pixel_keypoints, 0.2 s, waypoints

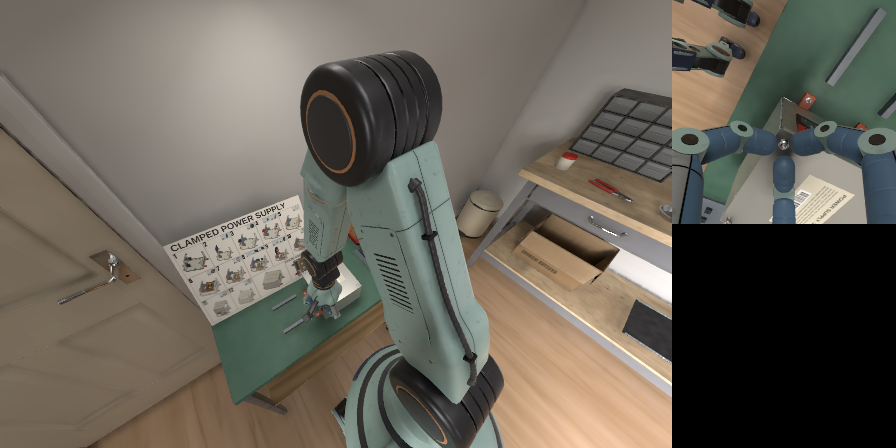R -31 250 690, 0 69 72, -56 -60 57, 14, tips 0 -15 133, 13 7 132, -13 8 132. Base. Camera 769, 0 -68 -73

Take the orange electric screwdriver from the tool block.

R488589489493626486485609494t500500500i500500499m500500499
